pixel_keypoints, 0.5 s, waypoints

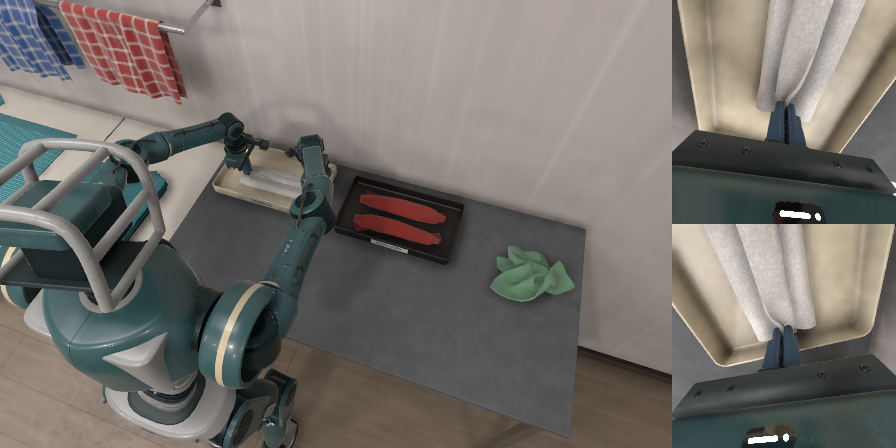R -56 -107 1387, 6 49 87, 33 -83 45, 2. L -286 -174 1437, 6 49 87, -33 83 -45, 3. Base. Camera 1122, -3 -56 -83

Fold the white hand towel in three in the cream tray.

R476405483479444485481438483 L399376484408415486410410483 B500500500
